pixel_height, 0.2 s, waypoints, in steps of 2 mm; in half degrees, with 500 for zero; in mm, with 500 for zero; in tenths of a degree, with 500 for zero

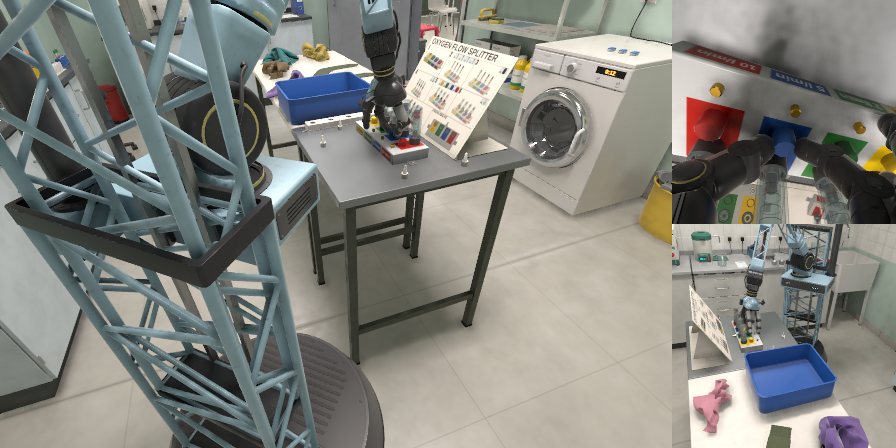R 154 427 1061, 19 96 19, -57 -5 82, 17, tips 0 -21 174, 30 95 175, 0 20 177, -30 107 171. Base. Camera 1290, -3 60 80, 100 5 0

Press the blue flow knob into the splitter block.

R391131426500500500485t500521491i500500500m500468484r500501499 B500500500
